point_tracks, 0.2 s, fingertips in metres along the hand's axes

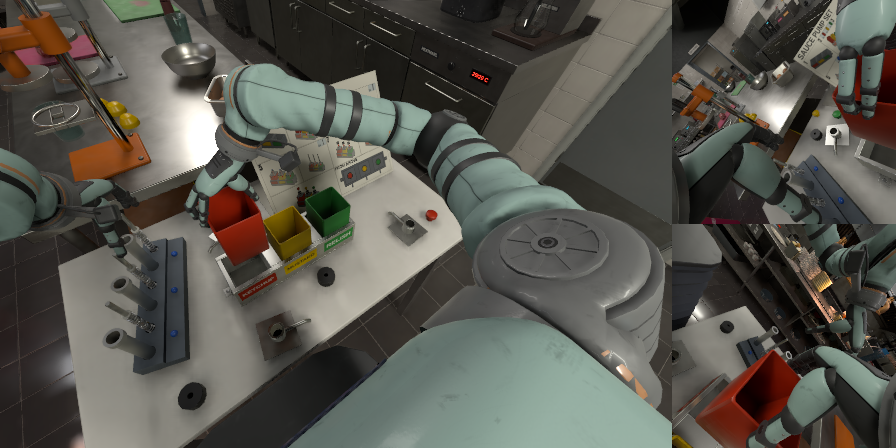R -189 -27 479, -8 51 85, -82 45 -35, 81, tips 13 -10 103, 17 85 105, 3 82 105. L -332 2 434, -3 60 80, 27 77 -57, 81, tips 13 10 103, 18 -89 104, 3 -90 105. Base. Head -36 51. Camera 652, 3 -60 -80
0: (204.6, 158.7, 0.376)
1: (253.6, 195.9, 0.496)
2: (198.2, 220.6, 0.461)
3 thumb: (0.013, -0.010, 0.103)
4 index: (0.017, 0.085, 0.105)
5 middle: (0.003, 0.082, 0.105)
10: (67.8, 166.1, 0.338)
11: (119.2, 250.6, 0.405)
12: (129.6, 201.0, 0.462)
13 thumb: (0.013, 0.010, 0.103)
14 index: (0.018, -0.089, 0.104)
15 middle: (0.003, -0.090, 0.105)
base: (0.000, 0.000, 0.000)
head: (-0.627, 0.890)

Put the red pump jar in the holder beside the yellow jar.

0: (203.2, 178.2, 0.392)
1: (246.7, 210.7, 0.511)
2: (200.9, 232.5, 0.480)
3 thumb: (0.013, 0.010, 0.106)
4 index: (0.018, 0.072, 0.109)
5 middle: (0.003, 0.072, 0.105)
10: (68.2, 166.0, 0.338)
11: (119.4, 250.6, 0.405)
12: (129.8, 200.9, 0.462)
